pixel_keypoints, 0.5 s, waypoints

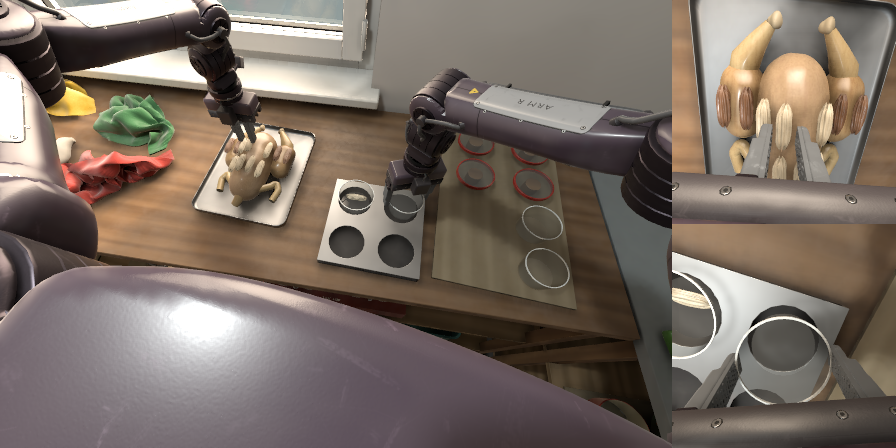R 168 -64 695, 0 46 89, 98 -16 9, 85. L -229 -225 738, 5 47 88, 97 18 -15, 22. Base. Camera 661, 0 -46 -89

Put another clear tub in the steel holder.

R577424545541474538590462540 L396317522418376520408374518 B500500500
